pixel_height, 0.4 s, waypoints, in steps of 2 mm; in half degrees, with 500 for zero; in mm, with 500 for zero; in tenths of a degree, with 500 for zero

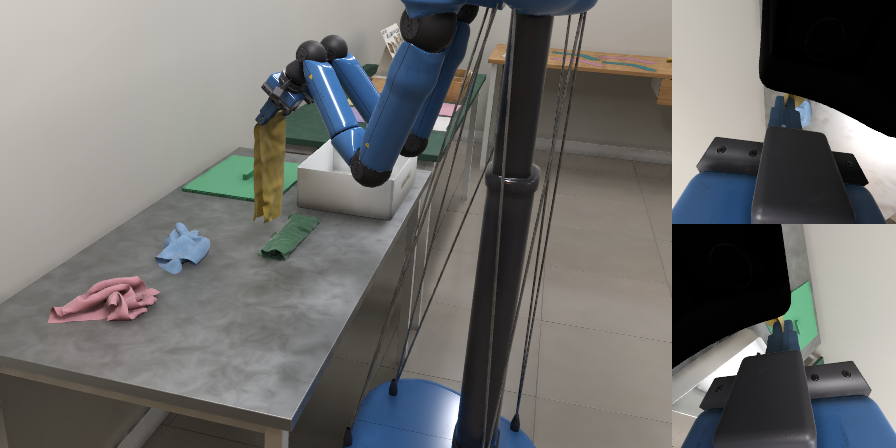R -118 478 1955, -55 79 27, -71 -61 35, 3. L -171 477 1845, -55 79 27, 70 61 -36, 3. Base. Camera 1612, 2 38 92, 100 -4 0

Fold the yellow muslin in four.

R285109567500500500503 L262118567500500500497 B500500500
